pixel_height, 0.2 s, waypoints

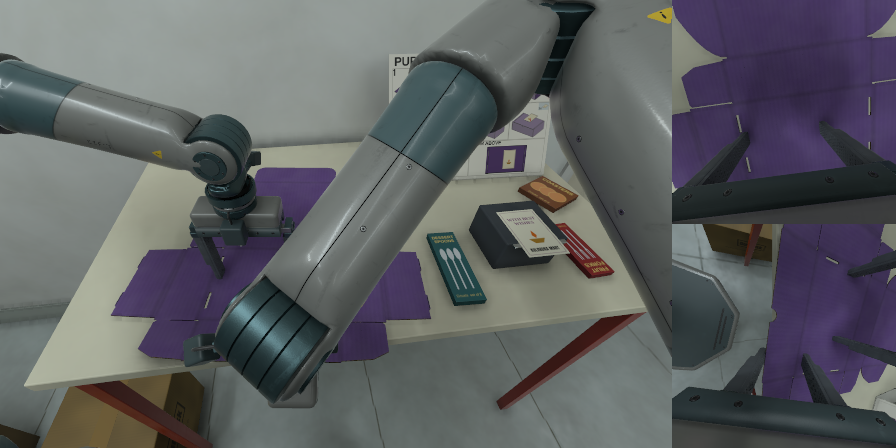R -42 453 205, 0 92 40, 0 -40 92, 66. L -150 463 342, 0 100 0, 100 0 0, 128. Base. Head 10 45. Camera 478, 0 70 71, 100 0 0

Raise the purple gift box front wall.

R306315058501500500498 L257273005499500500500 B500500500 E500500
